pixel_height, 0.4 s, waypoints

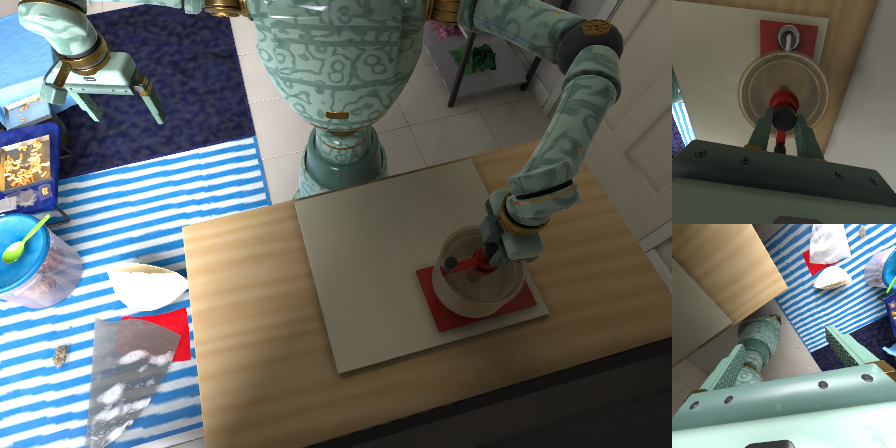R -395 565 517, 0 100 0, -100 0 8, 110. L 260 687 294, -1 100 0, 12 0 -99, 30. Base. Camera 940, -3 89 45, 100 3 0

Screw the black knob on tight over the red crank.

R126113374 L491251245500500500494 B500500500
